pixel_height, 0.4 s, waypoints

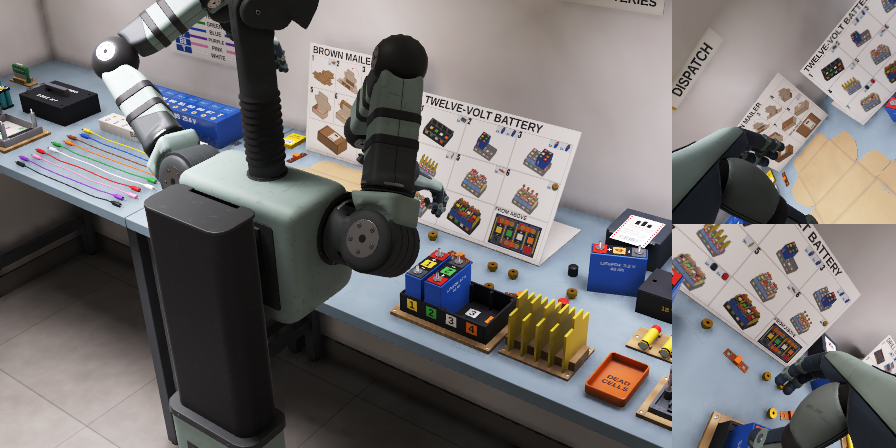R 128 914 1611, 0 100 -2, 87 0 48, 47, tips 13 9 104, 20 69 106, 6 69 105, -9 34 55. L -184 687 1856, 0 100 0, -63 0 -77, 81, tips 13 10 103, 18 -89 104, 3 -89 105, -11 -90 102. Base. Camera 1087, -3 50 87, 100 6 0

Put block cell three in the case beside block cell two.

R408198174501405500501t500500501i500500500m500500500r500500500 L268074400 B500500500
